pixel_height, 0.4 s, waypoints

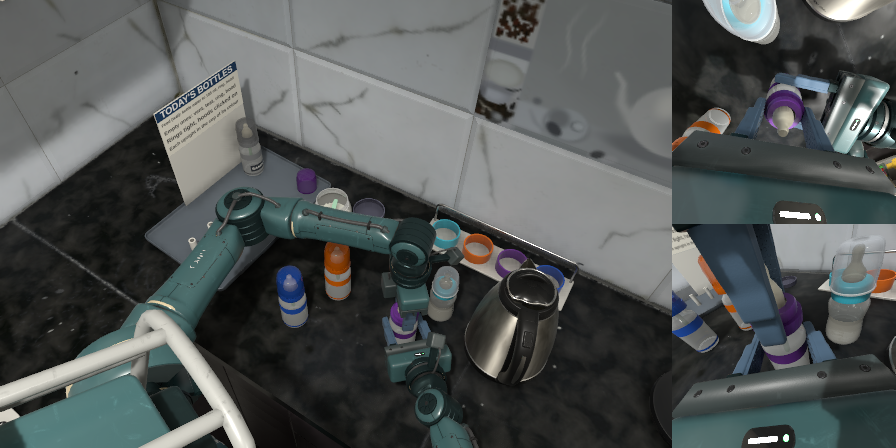R 108 929 528, -19 26 95, 98 0 20, 53. L 109 885 524, 1 100 -1, 12 -1 -99, 50. Base. Camera 998, -2 77 64, 100 2 0

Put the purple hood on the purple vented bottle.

R402321069500498500493 L403310113500501500515 B500501500
